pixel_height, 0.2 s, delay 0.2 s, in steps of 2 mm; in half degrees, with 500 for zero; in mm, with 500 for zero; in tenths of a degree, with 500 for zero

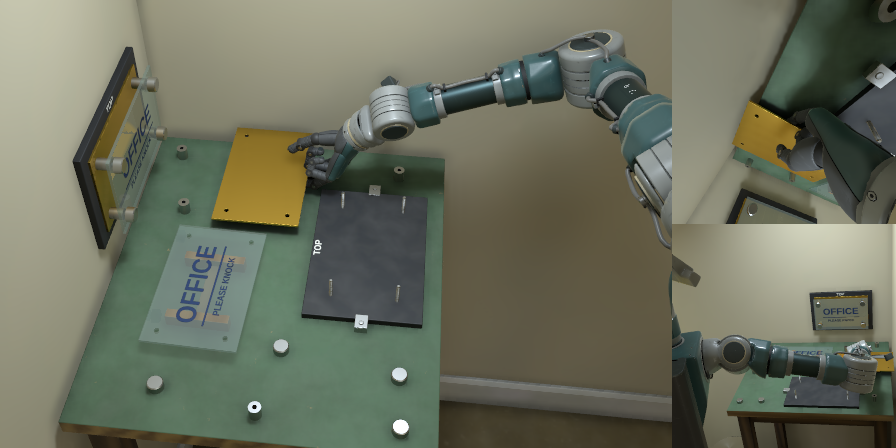R -64 1010 1123, -95 16 26, 16 99 -4, 3, tips 17 49 121, 21 93 125, 6 40 64, -12 95 122, -20 38 54. Base. Camera 1919, 1 73 68, 100 -1 0

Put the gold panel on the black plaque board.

R293149453500500500497t501504498i500486500m500499500r500483499l500499501 B500500500
